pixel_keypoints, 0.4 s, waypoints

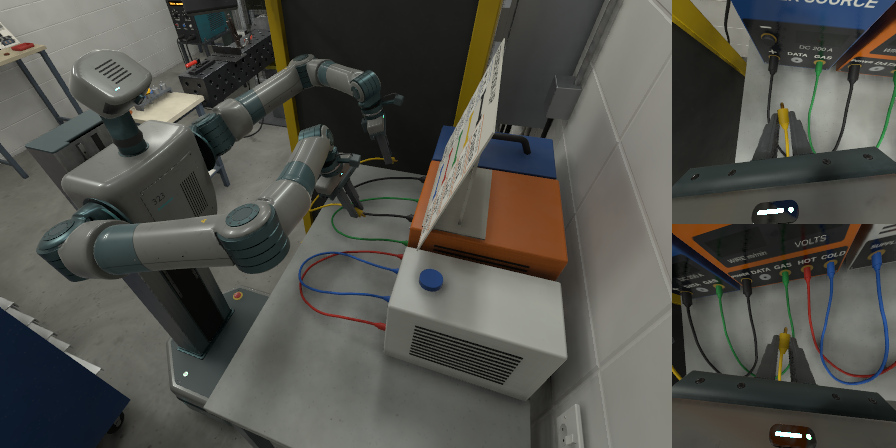R 59 -41 996, 41 61 67, -53 76 -37, 18. L 178 -225 1157, 36 68 64, -10 71 -70, 18. Base. Camera 820, -6 -71 -71

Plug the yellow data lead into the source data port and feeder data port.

R536464554557492544555500551 L558391542571437527572432516
